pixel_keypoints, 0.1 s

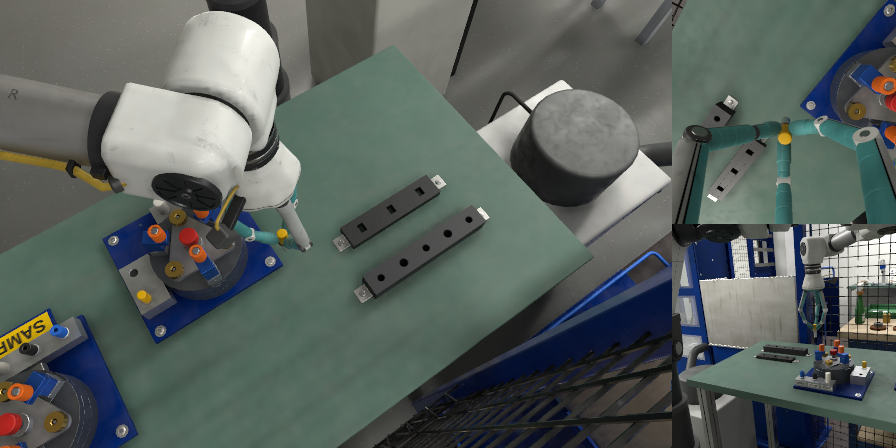R -69 16 630, 6 44 90, -66 -66 36, 9, tips 0 -9 198, 9 6 199, -10 6 198. Base. Camera 742, -1 -41 -91

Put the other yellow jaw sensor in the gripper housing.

R360441470394519478386504473t500508498i487493495m512493495 B500500500
